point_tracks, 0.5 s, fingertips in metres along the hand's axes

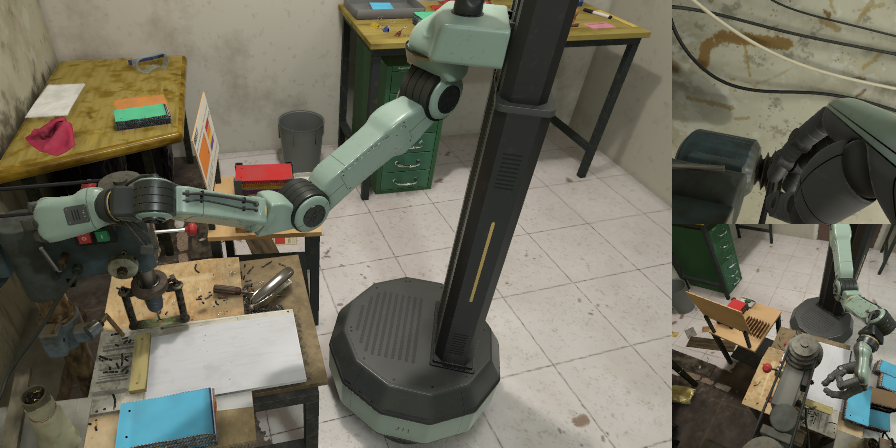R -569 -5 990, -67 -6 74, -72 27 -64, 8, tips 19 42 148, 31 70 150, 8 70 150, -13 49 80. Base. Camera 1561, 3 -79 -62
0: (67.2, 224.2, 0.902)
1: (58.6, 218.8, 0.999)
2: (43.2, 222.5, 0.981)
3 thumb: (0.019, 0.042, 0.148)
4 index: (0.031, 0.070, 0.150)
5 middle: (0.008, 0.070, 0.150)
6 ring: (-0.013, 0.049, 0.080)
base: (0.000, 0.000, 0.000)

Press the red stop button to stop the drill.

0: (103.2, 259.0, 0.980)
1: (81.7, 247.6, 1.063)
2: (68.6, 252.4, 1.043)
3 thumb: (0.020, 0.042, 0.148)
5 middle: (0.008, 0.070, 0.151)
base: (0.000, 0.000, -0.001)
